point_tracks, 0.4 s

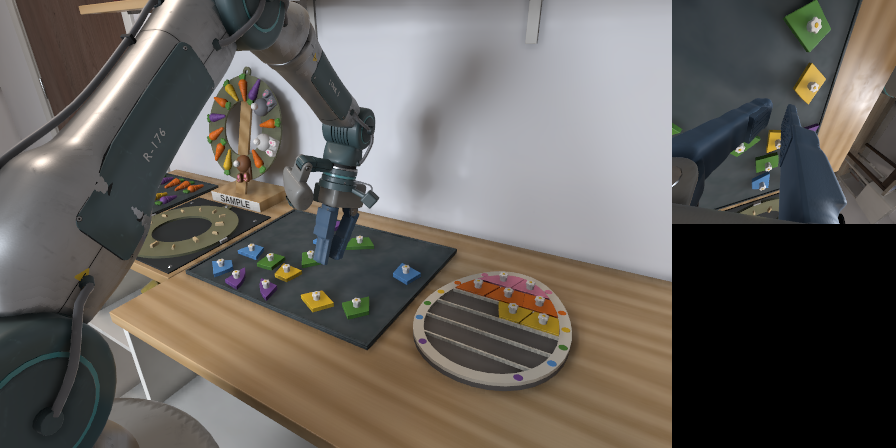R -24 62 870, -19 96 20, -71 1 -71, 17. Base. Camera 496, -7 -90 -43
0: (334.5, 194.4, 0.845)
1: (329.3, 254.9, 0.883)
2: (315.5, 256.0, 0.857)
base: (0.000, 0.000, 0.000)

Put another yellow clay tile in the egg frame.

0: (289.2, 195.3, 0.892)
1: (291.5, 254.0, 0.923)
2: (284.8, 257.1, 0.888)
